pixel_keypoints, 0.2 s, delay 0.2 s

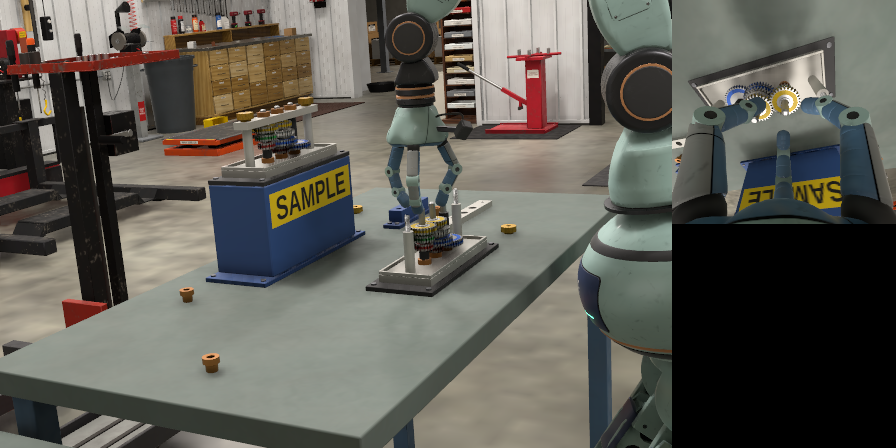R 133 -37 1470, 7 97 23, -96 13 -24, 46, tips 0 -32 146, 26 15 146, -27 15 146. Base. Camera 438, -8 -97 -23

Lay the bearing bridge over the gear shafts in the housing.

R584322534610429531567435535t500500500i502501500m498501500 B500500500
